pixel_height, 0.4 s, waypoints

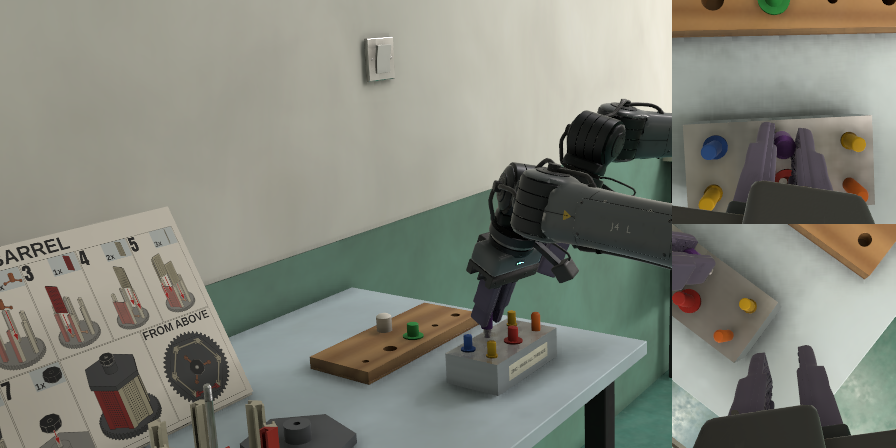R 297 365 1257, -40 92 -4, -9 1 100, 23. L 192 407 1172, -24 91 33, 81 -1 59, 16. Base. Camera 490, -2 21 98, 100 7 0

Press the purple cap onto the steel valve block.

R544264125 L487317075500500500484 B500500500
